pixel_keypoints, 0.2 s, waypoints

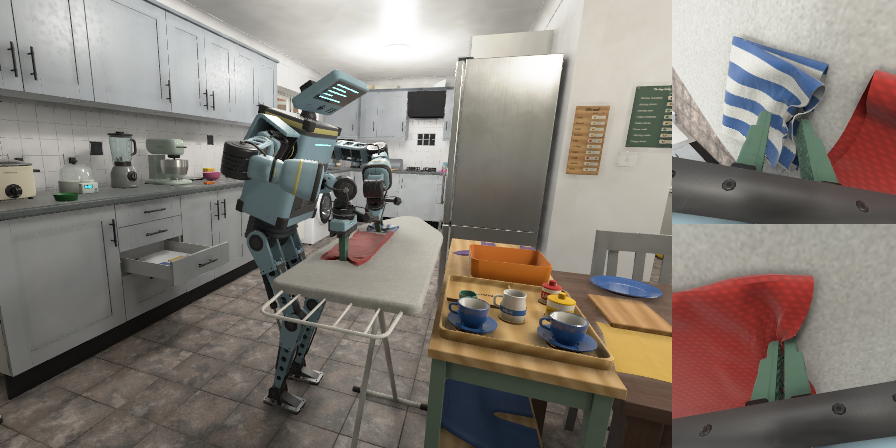R 23 98 1071, 0 97 24, -37 23 -90, 4. L 180 8 1465, 19 67 72, -28 74 -61, 27. Base. Camera 1207, 3 -98 -20

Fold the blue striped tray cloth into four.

R509478512509535504507536512 L539471500541508500543495500 B500500500
